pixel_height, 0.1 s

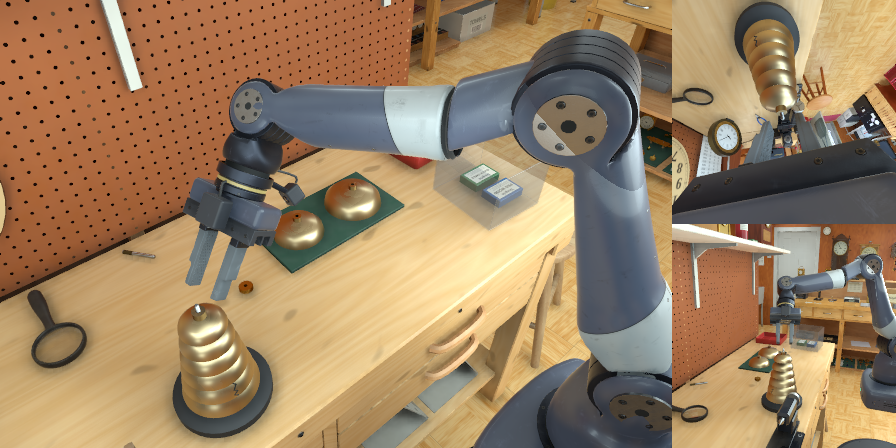R -172 482 424, -37 77 -53, 83 1 -56, 34. Base. Camera 715, -2 67 74, 100 2 0

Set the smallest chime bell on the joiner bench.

R201294219500500500500
